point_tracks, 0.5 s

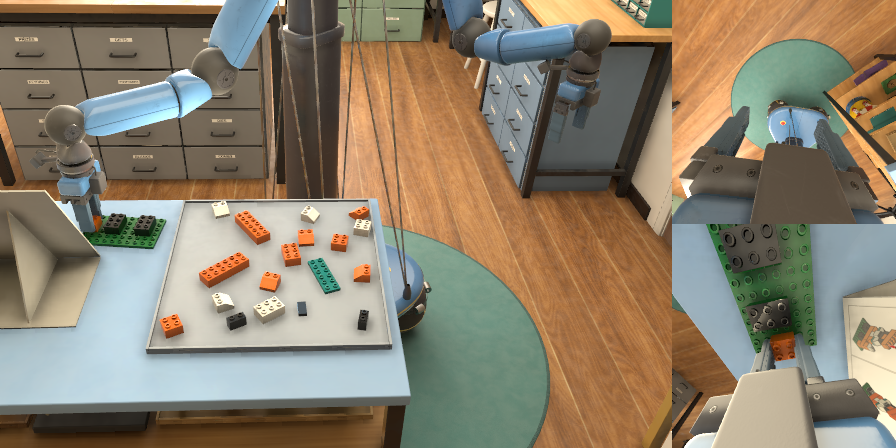R -513 -8 1334, -2 80 60, -8 60 -80, 31. L 545 -222 1499, -2 80 60, -74 39 -55, 94. Base. Camera 1698, 2 -80 -60
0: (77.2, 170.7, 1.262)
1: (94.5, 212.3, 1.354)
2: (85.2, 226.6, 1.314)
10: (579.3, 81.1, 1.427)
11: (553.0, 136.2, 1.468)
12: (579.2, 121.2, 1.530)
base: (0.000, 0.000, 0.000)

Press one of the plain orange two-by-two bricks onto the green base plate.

0: (78.5, 175.3, 1.269)
1: (92.9, 220.5, 1.349)
2: (89.3, 226.3, 1.333)
10: (579.3, 81.1, 1.427)
11: (553.0, 136.3, 1.468)
12: (579.2, 121.2, 1.530)
